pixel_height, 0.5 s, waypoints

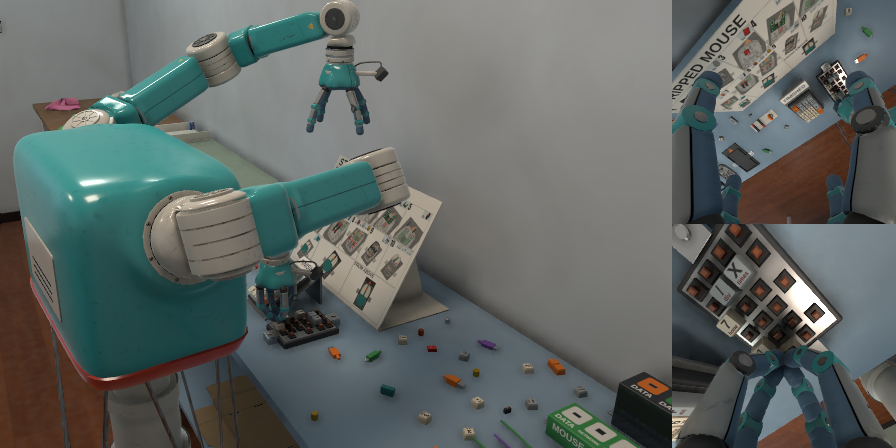R -116 658 1152, 2 100 0, -87 2 -49, 3, tips 0 -9 123, 9 0 123, 0 8 123, -8 0 123. L 9 296 1335, 0 100 0, 57 0 -82, 126, tips 0 73 123, 73 0 123, 0 -73 123, -73 0 123. Base. Camera 702, 0 37 93, 100 -1 0

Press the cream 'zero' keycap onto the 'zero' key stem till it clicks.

R277321027500499500502t500500500i500500501m500501501r498500502 L338122405 B500500500
